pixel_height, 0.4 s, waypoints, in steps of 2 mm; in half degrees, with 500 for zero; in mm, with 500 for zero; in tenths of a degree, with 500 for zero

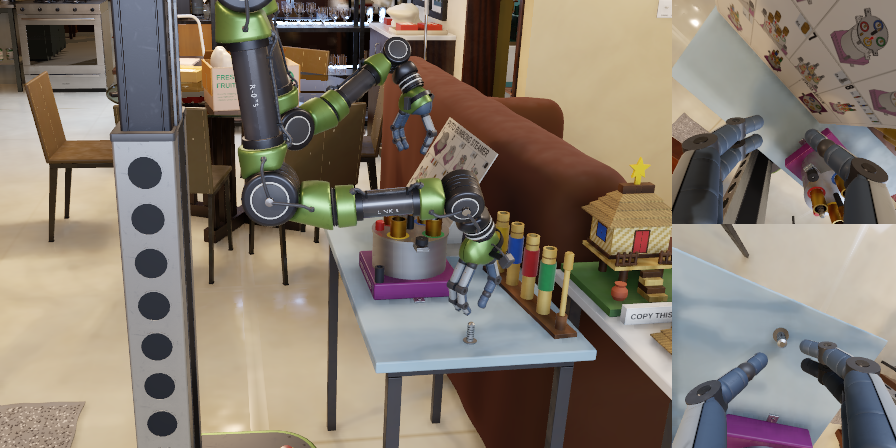R 276 657 1370, -7 100 -4, -81 -8 -58, 35, tips 0 -27 146, 12 25 147, -12 26 147. L 206 491 1946, 0 100 1, 76 1 -65, 45, tips 0 32 146, 12 -30 147, -12 -31 147. Base. Camera 1501, 0 34 94, 100 -1 0

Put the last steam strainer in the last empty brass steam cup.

R472304420499500499501t500499500i500500500m500501500 L412145505500500500501t500500500i500500500m500499500 B500500500
